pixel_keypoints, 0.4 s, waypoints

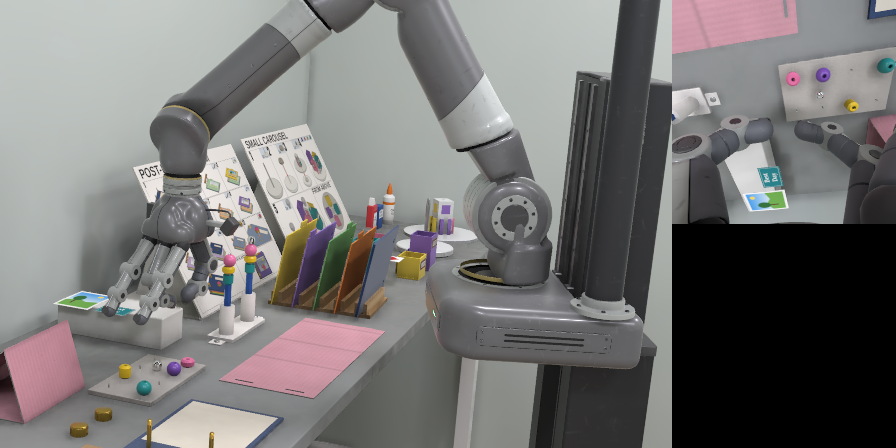R -248 124 1658, -6 98 21, -51 15 -85, 21, tips 0 -23 158, 30 125 157, 0 21 160, -30 125 157. Camera 580, 7 -98 -21

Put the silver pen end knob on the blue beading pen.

R324559472325665476319679469t500500500i500499500m500500500r500500500
